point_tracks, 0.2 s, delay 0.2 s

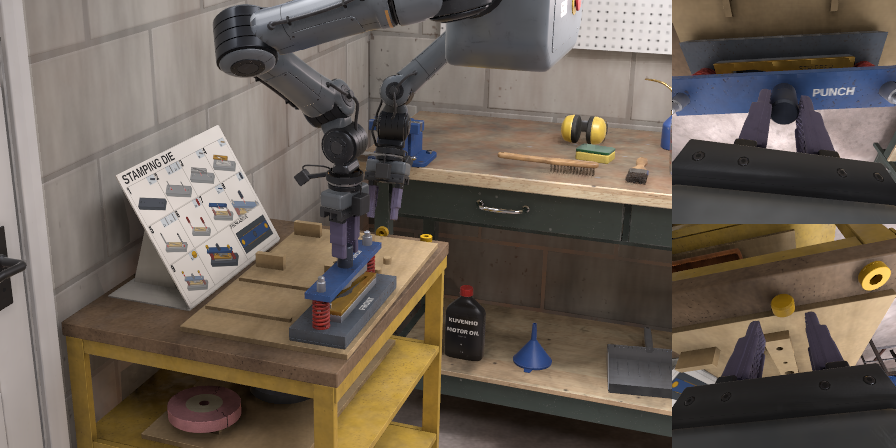R 108 -24 2438, -12 99 -1, 93 11 -34, 46. L 17 46 1992, 0 94 35, 56 -29 77, 29. Base. Camera 1710, -1 -94 -34
0: (387.9, 161.5, 2.439)
1: (368.3, 211.0, 2.449)
2: (394.9, 214.2, 2.427)
10: (343.9, 187.4, 1.950)
11: (351.2, 243.4, 2.011)
12: (336.7, 251.4, 1.973)
base: (0.000, 0.000, 0.000)

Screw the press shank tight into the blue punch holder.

0: (388.1, 161.7, 2.438)
1: (368.4, 211.3, 2.449)
2: (395.1, 214.4, 2.426)
10: (344.2, 187.6, 1.949)
11: (354.9, 247.0, 1.994)
12: (333.2, 248.1, 1.988)
